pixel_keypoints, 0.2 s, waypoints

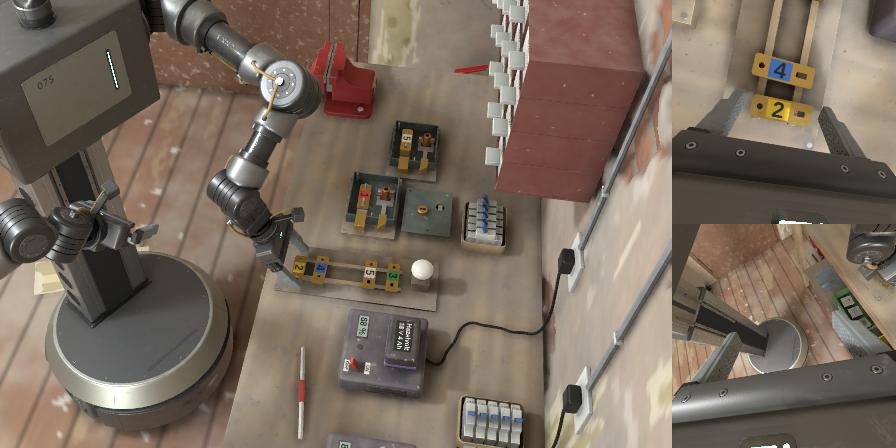R -404 -12 1473, 23 -15 96, 91 38 -16, 110. L -83 92 1713, 51 60 62, -15 77 -62, 90. Base. Camera 1431, 1 -62 -78

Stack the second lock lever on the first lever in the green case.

R257503500 L432515502457592502466533502 B500500500
